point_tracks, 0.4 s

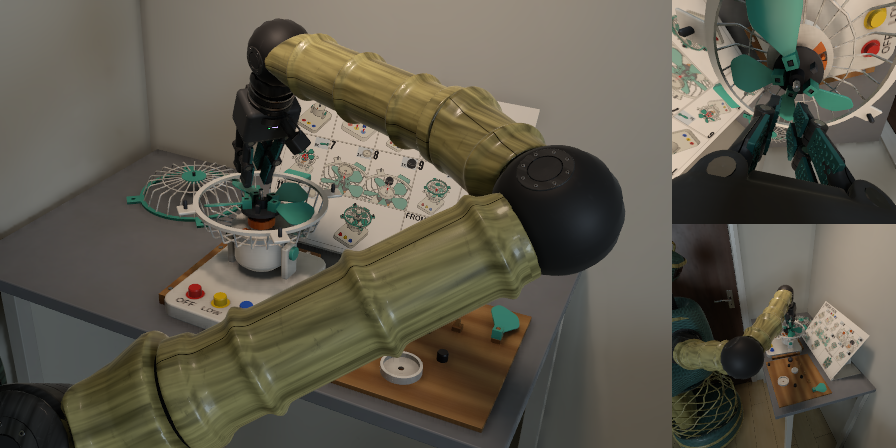R -125 -88 1251, -23 59 78, -89 19 -41, 19. Camera 1543, 4 -87 -49
0: (265.7, 110.6, 1.158)
1: (264.8, 163.3, 1.259)
2: (240.6, 167.5, 1.243)

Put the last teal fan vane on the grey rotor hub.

0: (306.3, 106.0, 1.120)
1: (308.4, 160.5, 1.222)
2: (280.8, 163.4, 1.210)
